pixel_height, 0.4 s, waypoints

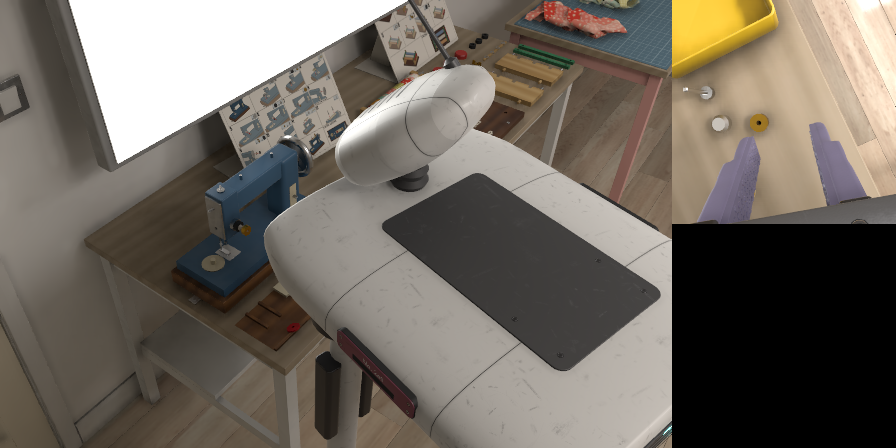R 166 1118 1420, 26 94 23, 65 1 -76, 39. Base. Camera 1266, 0 66 75, 100 0 0

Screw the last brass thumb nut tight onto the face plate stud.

R390194069474504531500 B500500500
